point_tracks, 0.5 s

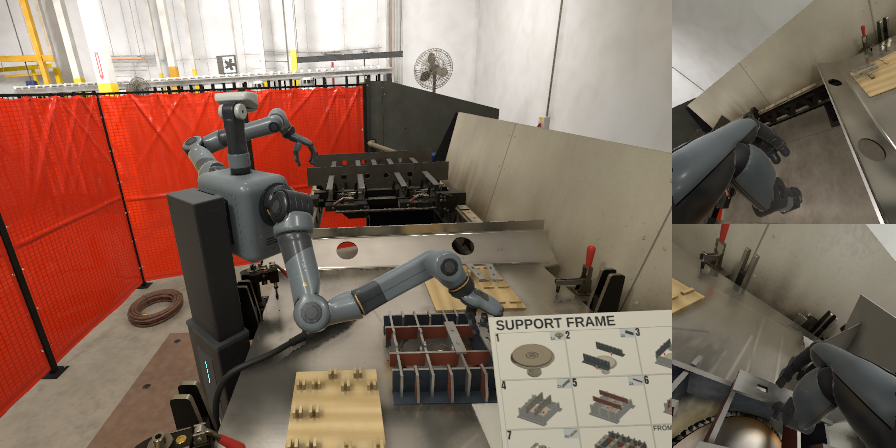R 385 278 970, 8 94 34, 96 2 -28, 9, tips 16 29 123, 25 64 125, 6 45 64, -14 43 56. L -133 -271 1642, 6 94 33, -92 18 -34, 45, tips 17 -16 123, 26 -78 125, 6 -77 125, -15 -78 121. Base. Camera 714, -5 -94 -34
0: (485.7, 289.5, 0.930)
1: (477.3, 329.5, 0.974)
2: (489.1, 330.5, 0.966)
3: (0.016, 0.029, 0.123)
4: (0.025, 0.064, 0.125)
5: (0.006, 0.045, 0.064)
6: (-0.014, 0.043, 0.056)
10: (302.4, 133.5, 1.603)
11: (297.7, 162.2, 1.631)
12: (311.7, 160.5, 1.653)
13: (0.017, -0.016, 0.123)
14: (0.026, -0.078, 0.125)
15: (0.006, -0.077, 0.125)
16: (-0.015, -0.078, 0.121)
base: (0.000, 0.000, 0.000)

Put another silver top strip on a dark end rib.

0: (485.1, 290.7, 0.935)
1: (479.2, 330.4, 0.978)
2: (487.4, 331.1, 0.973)
3: (0.022, 0.055, 0.113)
4: (0.023, 0.038, 0.113)
5: (0.006, 0.044, 0.064)
6: (-0.013, 0.043, 0.056)
10: (302.3, 133.5, 1.603)
11: (297.6, 162.2, 1.631)
12: (311.6, 160.5, 1.654)
14: (0.027, -0.078, 0.125)
16: (-0.015, -0.078, 0.120)
